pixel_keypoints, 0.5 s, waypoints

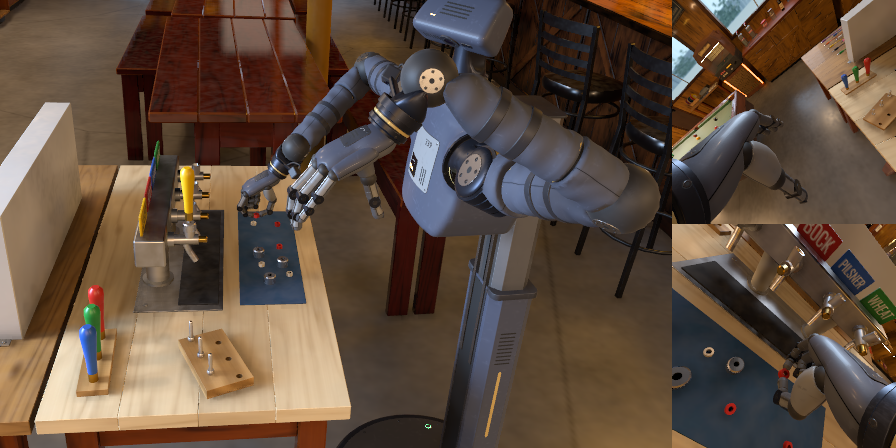R -217 -17 1909, -7 88 47, -97 5 -23, 4, tips 17 33 106, 18 60 107, 6 43 70, -10 40 62, -22 39 57. L 1 -16 974, -6 88 47, 98 -4 21, 96, tips 15 12 123, 21 -106 124, 4 -106 125, -13 -107 122, -28 -104 102. Base. Camera 969, 6 -88 -47

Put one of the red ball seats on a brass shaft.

R381393418384458422379461420t500501500i500499499m500500500r500500500l501500501 L506360500 B500500500
